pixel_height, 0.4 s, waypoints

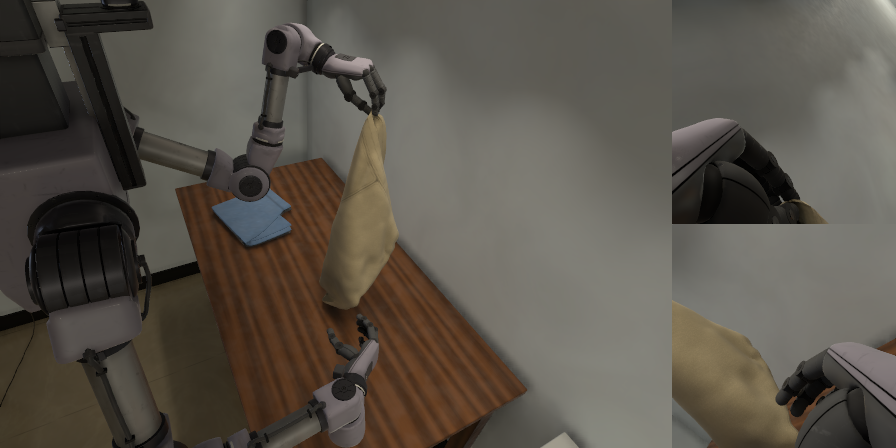R 58 774 550, -44 15 88, 90 0 45, 62, tips 15 8 125, 24 86 126, 5 85 125, -14 86 122, -35 82 111. L 90 352 816, 49 85 -21, -78 53 33, 0, tips 17 -47 121, 21 -58 125, 5 -57 125, -11 -52 122, -29 -53 109. Base. Camera 1015, 3 64 77, 100 -4 0

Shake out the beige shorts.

R346326240499501499499t500500500i500500500m500500500r500501500l499503498 L369109664t503478488i499517492m500507496r500500500l500499500 B500499500
